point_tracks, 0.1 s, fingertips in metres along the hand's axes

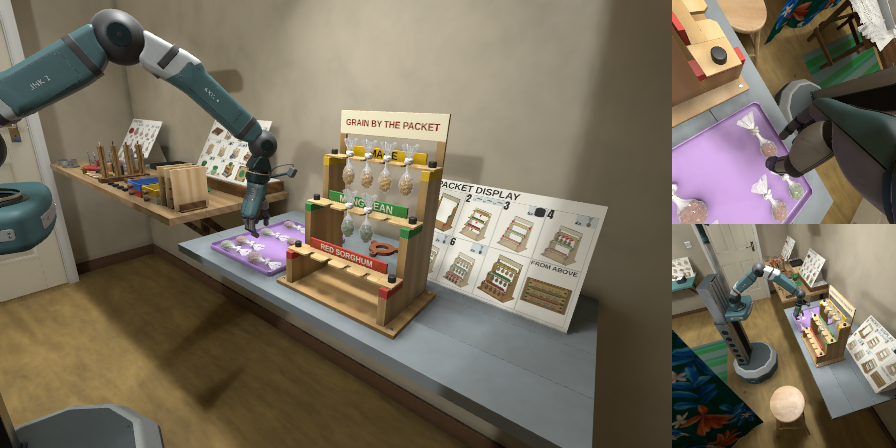R -216 12 941, 5 68 73, -42 68 -60, 20, tips 15 23 125, 16 71 125, 7 44 74. Base. Camera 446, 4 -94 -33
0: (249.9, 196.3, 0.853)
1: (263.9, 222.3, 0.953)
2: (256.2, 231.8, 0.929)
3 thumb: (0.015, 0.023, 0.125)
4 index: (0.016, 0.071, 0.125)
5 middle: (0.007, 0.044, 0.074)
base: (0.000, 0.000, 0.000)

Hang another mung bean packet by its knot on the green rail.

0: (246.5, 195.6, 0.907)
1: (254.8, 226.0, 0.994)
2: (245.5, 232.7, 0.966)
3 thumb: (0.015, 0.022, 0.124)
4 index: (0.016, 0.072, 0.125)
5 middle: (0.007, 0.044, 0.073)
